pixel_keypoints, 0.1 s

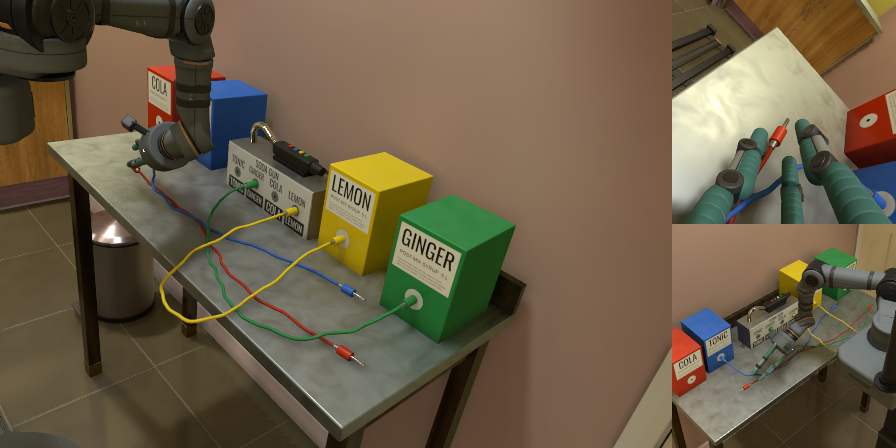R -469 -159 1299, -63 3 78, -18 -98 -11, 34. Camera 605, 15 -87 -47

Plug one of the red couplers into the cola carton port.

R323390501306416501301382501
